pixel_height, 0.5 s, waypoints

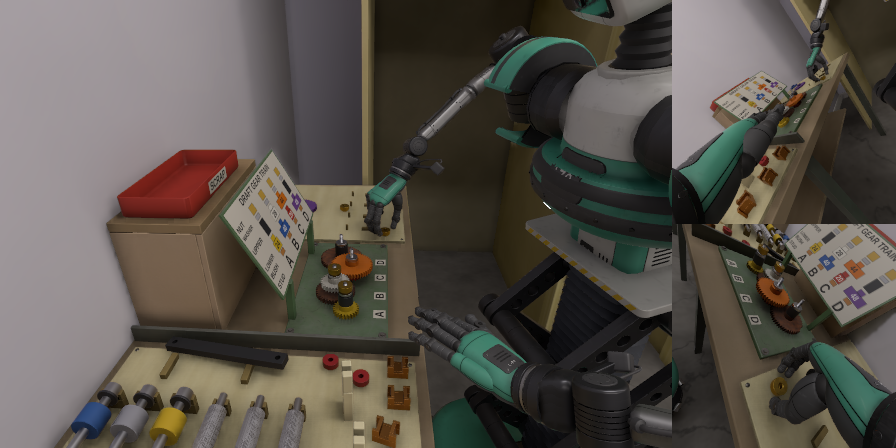R 113 524 958, 0 100 -1, -83 -1 -56, 38, tips 15 20 124, 24 73 125, 7 73 125, -10 40 66, -22 39 60. L 171 495 441, -24 88 40, 47 47 -75, 28, tips 55 -104 74, 26 -141 101, 5 -153 102, -18 -145 97, -40 -122 85. Base. Camera 547, -2 47 88, 100 3 0

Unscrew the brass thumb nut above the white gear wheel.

R374206093501541499501t500501500i500500500m500500500r500500499l501500499 L461373053t500500499i501497496m500500500r500500500l500500500 B500500500
